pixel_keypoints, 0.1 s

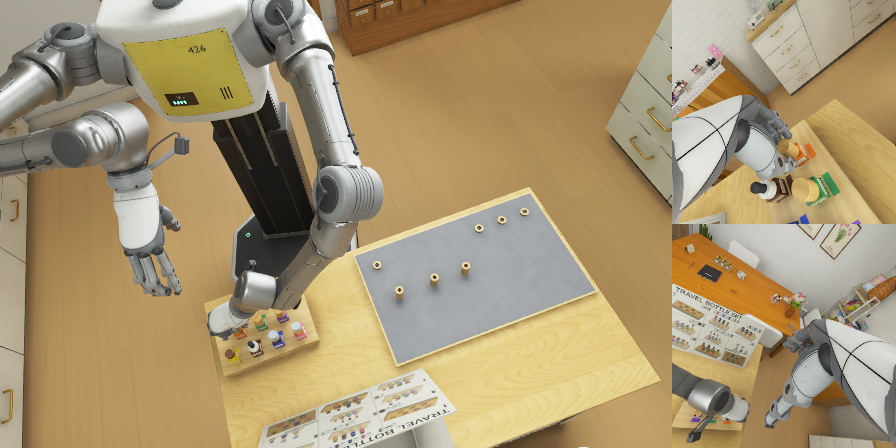R -278 55 833, 13 50 86, 5 86 -50, 104, tips 9 -10 133, 25 112 135, 7 113 135, -11 113 131. L -260 264 1239, 13 49 86, 96 -29 2, 27, tips 15 -28 134, 26 -73 136, 7 -69 134, -11 -47 60. Base. Camera 1253, -13 -50 -86

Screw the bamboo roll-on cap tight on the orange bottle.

R306495500 L383628499403643503392659495t500500500i500500500m500499501r500501502 B500500500
